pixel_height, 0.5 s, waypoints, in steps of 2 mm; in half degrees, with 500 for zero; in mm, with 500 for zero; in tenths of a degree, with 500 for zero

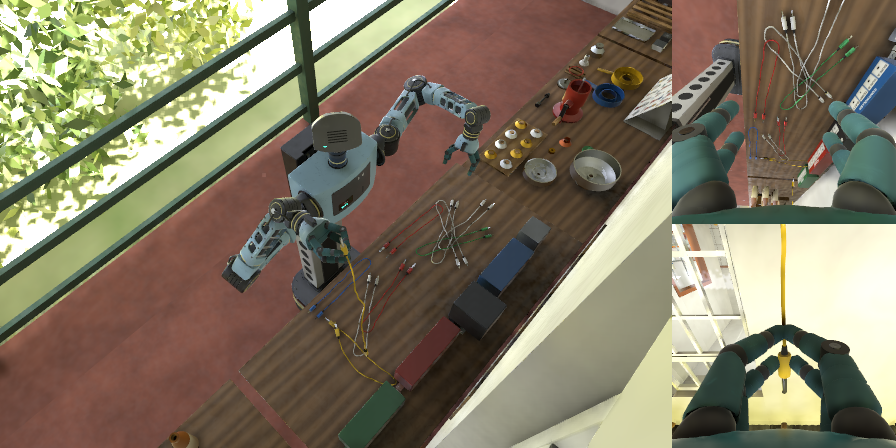R -28 1015 551, 70 -15 -69, 70 0 71, 0, tips 19 -5 131, 19 5 132, -19 12 131, -19 -12 131. L 413 1458 1170, -15 97 -21, 82 0 -57, 88, tips 19 52 131, 19 -52 131, -19 -52 131, -19 52 131. Base. Camera 2594, -4 85 53, 100 5 0

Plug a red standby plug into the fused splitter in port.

R342252790t500523486i500467477m500469481r500531481 L458164568500500500501t500500500i500500500m500500500r500501500 B500500500
